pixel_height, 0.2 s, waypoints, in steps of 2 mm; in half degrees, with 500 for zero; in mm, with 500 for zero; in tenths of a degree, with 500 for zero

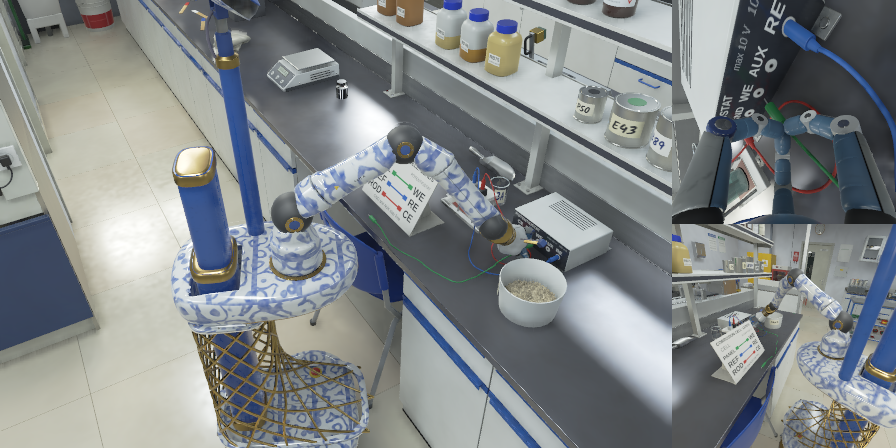R 498 1157 1305, 53 72 45, -65 68 -33, 1, tips 0 -8 130, 10 3 132, -7 2 133. Base. Camera 2022, -3 62 78, 100 5 0

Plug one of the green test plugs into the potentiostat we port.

R522247432502501495499t500508494i483493486m518492485 B500500500
